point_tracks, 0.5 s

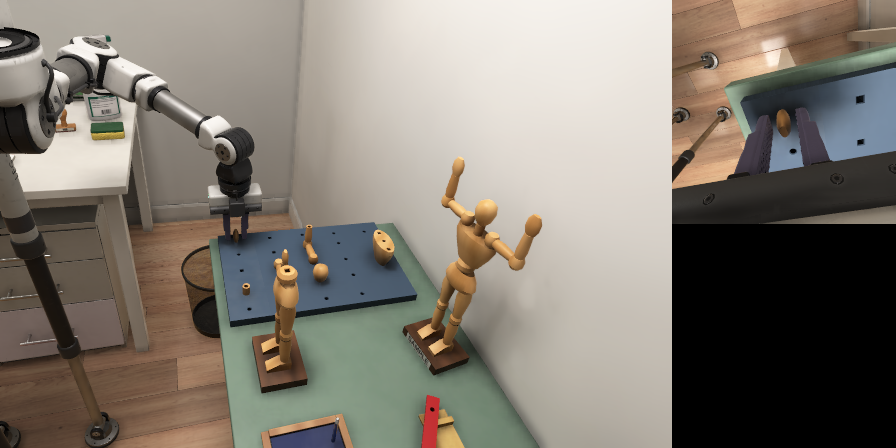R -232 22 1054, -11 80 58, 95 -8 29, 26. Base. Camera 1457, 11 -81 -58
0: (233.9, 188.5, 0.984)
1: (224.9, 233.2, 1.047)
2: (244.9, 231.4, 1.060)
base: (0.000, 0.000, 0.000)

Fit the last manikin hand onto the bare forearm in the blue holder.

0: (233.8, 191.0, 0.987)
1: (230.5, 234.9, 1.054)
2: (239.3, 234.1, 1.060)
